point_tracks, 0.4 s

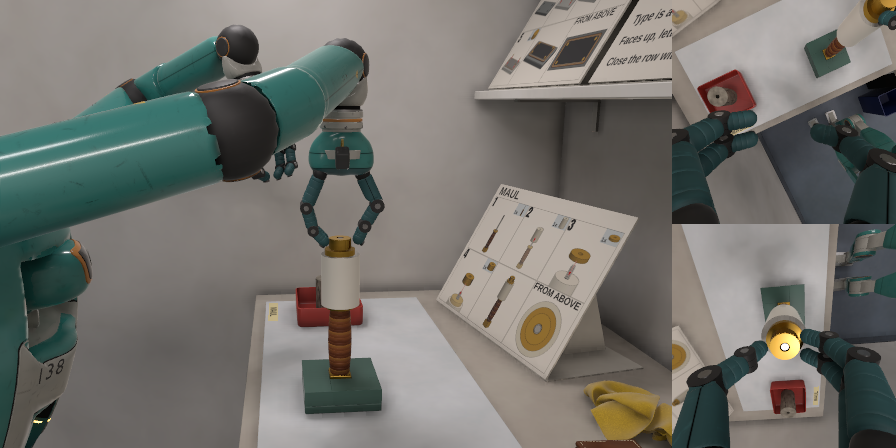R 7 15 870, 0 98 20, -100 1 -6, 34, tips 0 -26 146, 12 25 147, -12 25 147. L -105 -78 1051, 27 96 7, -38 17 -91, 50, tips 0 34 131, 12 -33 132, -12 -33 132. Base. Camera 1247, 0 -98 -20
0: (340.3, 149.2, 0.846)
1: (358.4, 233.0, 0.872)
2: (321.0, 233.4, 0.869)
3: (0.000, -0.026, 0.146)
4: (0.012, 0.025, 0.147)
5: (-0.012, 0.025, 0.147)
10: (255.3, 110.8, 1.043)
11: (264.9, 180.3, 1.019)
12: (283.8, 176.2, 1.082)
13: (0.000, 0.034, 0.131)
14: (0.012, -0.033, 0.132)
15: (-0.012, -0.033, 0.132)
base: (0.000, 0.000, 0.000)

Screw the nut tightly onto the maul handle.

0: (340.0, 150.3, 0.847)
1: (349.8, 234.1, 0.872)
2: (329.3, 234.3, 0.870)
3: (0.000, -0.020, 0.146)
4: (0.012, 0.019, 0.147)
5: (-0.012, 0.015, 0.147)
10: (255.1, 110.7, 1.043)
11: (264.7, 180.2, 1.019)
12: (283.6, 176.1, 1.082)
